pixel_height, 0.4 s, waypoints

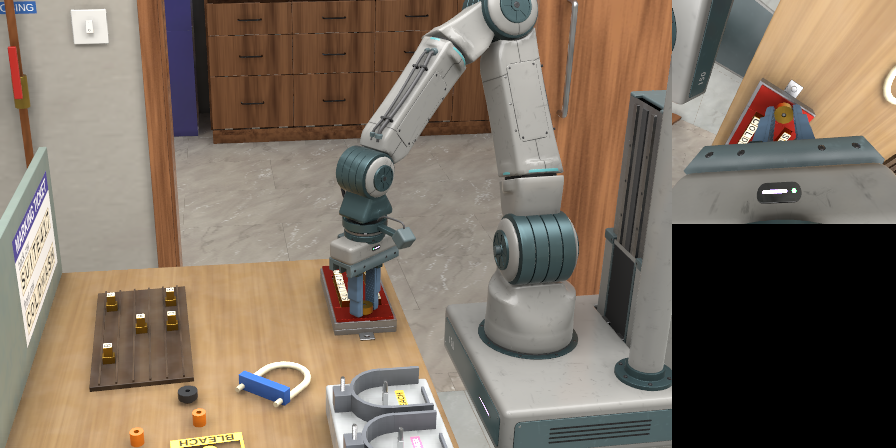R 45 694 1319, 0 100 0, -70 0 -72, 25. Base. Camera 737, 0 39 92, 100 0 0

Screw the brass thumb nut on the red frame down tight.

R363304044501611500475 B500500500
